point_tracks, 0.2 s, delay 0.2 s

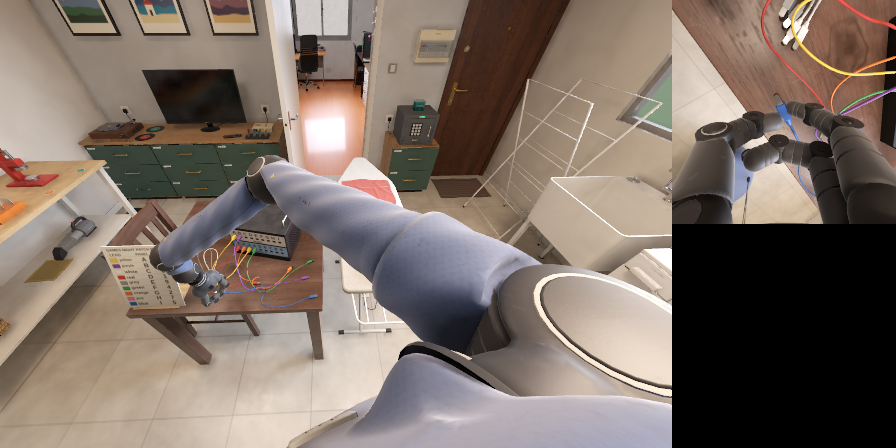R -488 293 1007, 4 51 86, 48 -76 44, 0, tips 0 -13 166, 15 12 176, -15 -25 119. Base. Camera 1737, 0 -72 -69
0: (206.6, 283.5, 0.904)
1: (219.1, 293.9, 1.003)
2: (222.3, 289.7, 1.011)
3: (0.000, -0.013, 0.166)
4: (0.015, 0.012, 0.176)
5: (-0.015, -0.025, 0.119)
base: (0.000, 0.000, 0.000)

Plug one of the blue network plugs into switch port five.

0: (199.6, 291.3, 0.935)
1: (212.1, 300.4, 1.034)
2: (215.3, 296.3, 1.042)
3: (0.000, -0.006, 0.163)
4: (0.015, -0.001, 0.170)
